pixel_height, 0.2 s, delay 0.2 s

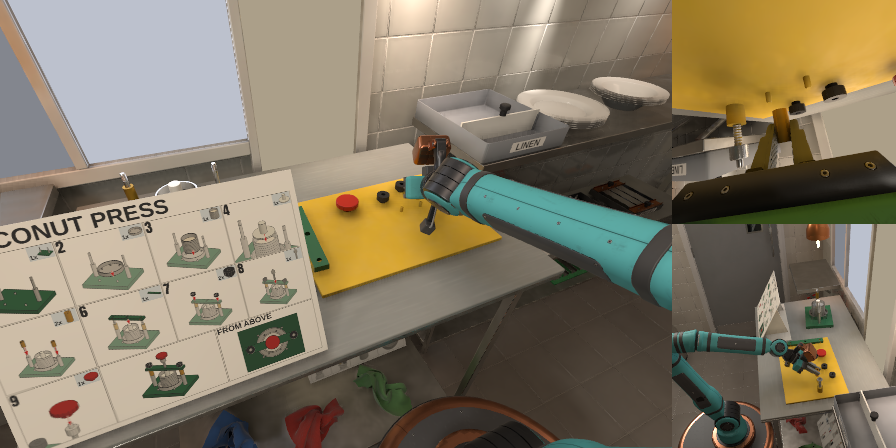R 207 467 701, -3 56 83, -100 1 -4, 18. Base. Camera 533, 1 64 77, 100 -1 0

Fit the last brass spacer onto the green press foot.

R380173112500474501492 B500500500
